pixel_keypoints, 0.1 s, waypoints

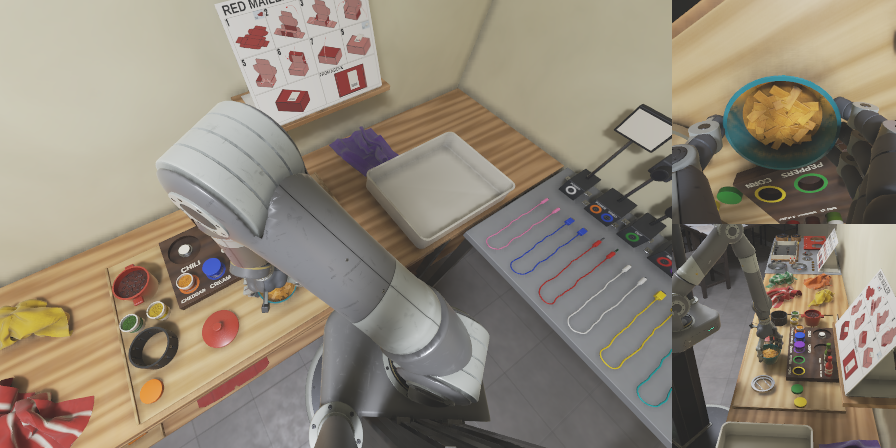R -189 188 875, 0 39 92, -100 3 -1, 123, tips 0 -77 176, 30 60 178, 0 70 178, -30 62 178. Base. Camera 922, 0 -51 -86

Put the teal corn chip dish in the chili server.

R431573496459586497420587497t500517501i500493500m500492501r500492500 B500500500
